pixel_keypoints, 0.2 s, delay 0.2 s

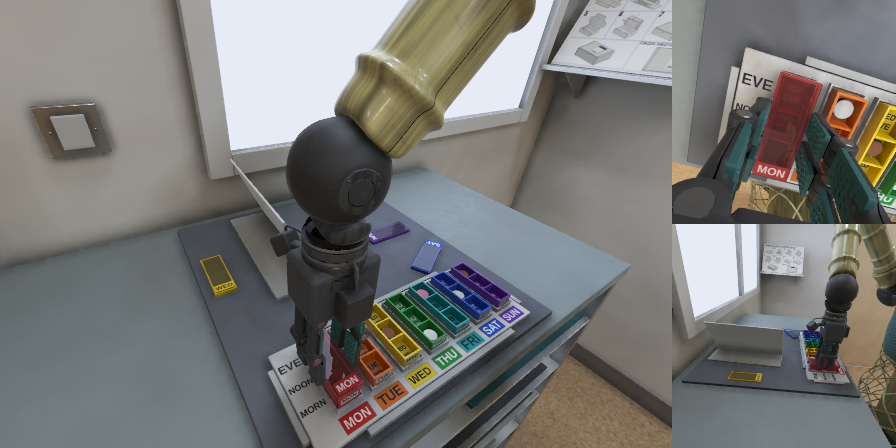R -9 152 388, -5 85 53, 84 -25 48, 35. Base. Camera 398, 4 -85 -53

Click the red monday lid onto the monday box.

R496581514475705517508678508 B500500500
